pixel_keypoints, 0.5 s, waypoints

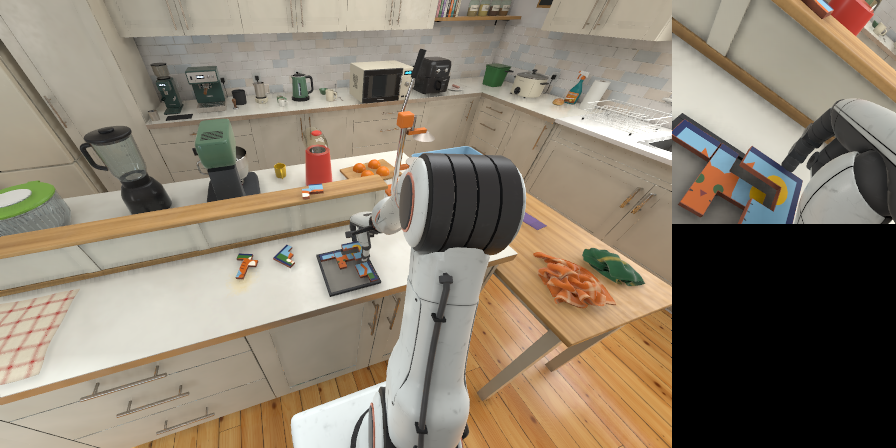R 85 86 940, -1 74 67, -29 -64 71, 51, tips 22 17 176, 21 115 178, 9 64 89, -15 61 79, -31 59 72. Base. Head -17 41. Camera 742, 0 -75 -66

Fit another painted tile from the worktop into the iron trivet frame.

R523499500523543506519527494t502527496i502474496m500499500r500500500l501500500 E499500
